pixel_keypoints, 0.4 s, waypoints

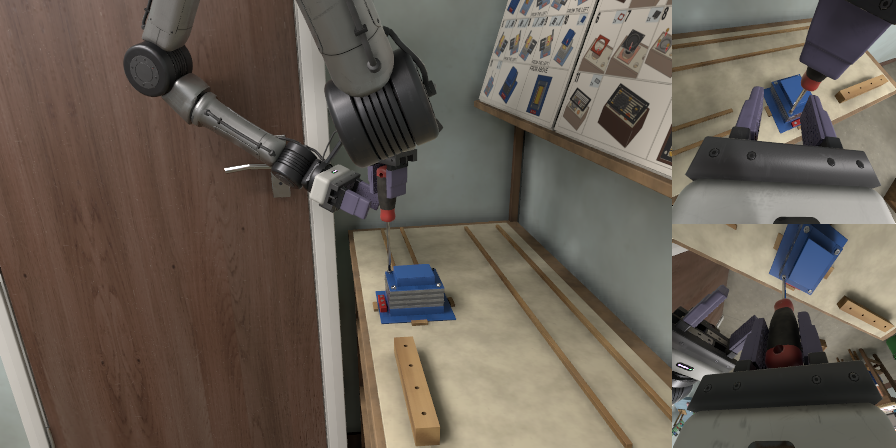R 92 -65 911, 6 94 35, 62 24 -75, 33. L 62 -39 978, 84 45 -30, -47 33 -82, 45. Base. Camera 489, -5 -94 -34

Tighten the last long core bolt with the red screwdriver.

R549343501551442489550447512 L480428500
